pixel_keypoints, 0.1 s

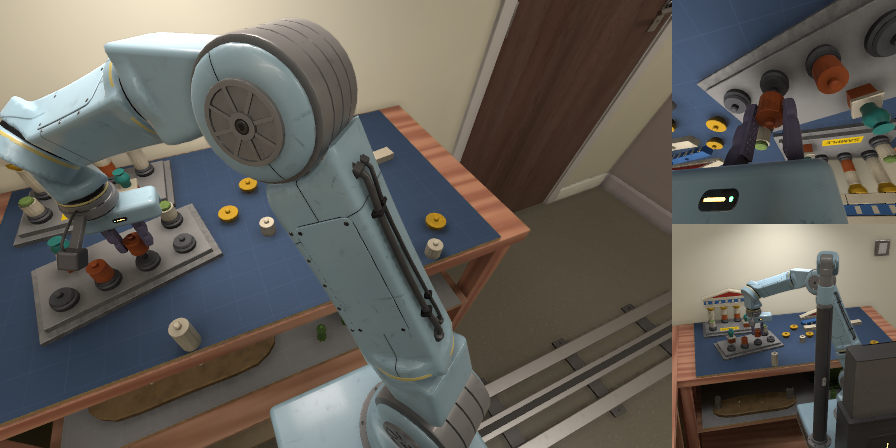R -339 32 521, 0 66 75, -92 29 -25, 27. Base. Camera 505, 0 -66 -75

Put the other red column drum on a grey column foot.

R246448501301525498278535504
